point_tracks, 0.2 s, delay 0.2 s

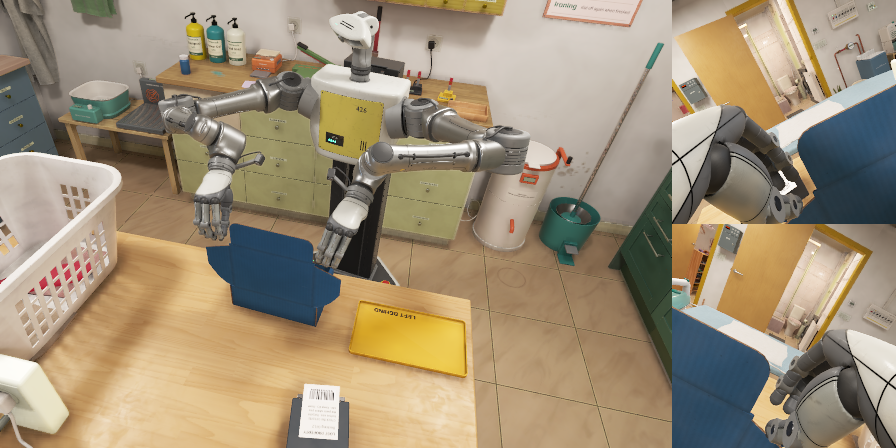R -275 20 1029, 3 96 26, -24 26 -94, 14, tips 16 36 134, 25 65 135, 6 66 136, -11 66 131. L -25 76 986, -35 88 32, 20 -26 94, 13, tips 16 -36 135, 25 -65 135, 6 -65 135, -11 -66 131. Base. Camera 927, 7 -78 -63
0: (214.4, 181.7, 0.998)
1: (222.9, 229.6, 1.045)
2: (216.1, 233.6, 1.014)
3: (0.016, 0.036, 0.134)
4: (0.025, 0.065, 0.135)
5: (0.006, 0.066, 0.136)
6: (-0.011, 0.066, 0.131)
10: (342.5, 209.5, 0.947)
11: (325.6, 254.1, 1.001)
12: (322.4, 258.9, 0.970)
13: (0.016, -0.036, 0.135)
14: (0.025, -0.065, 0.135)
15: (0.006, -0.065, 0.135)
16: (-0.011, -0.066, 0.131)
base: (0.000, 0.000, 0.000)

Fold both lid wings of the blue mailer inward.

0: (214.4, 182.3, 0.997)
1: (222.9, 230.2, 1.044)
2: (216.0, 234.2, 1.013)
4: (0.025, 0.066, 0.136)
10: (342.0, 210.0, 0.947)
11: (325.1, 254.5, 1.000)
12: (321.9, 259.4, 0.970)
13: (0.016, -0.035, 0.134)
15: (0.006, -0.066, 0.136)
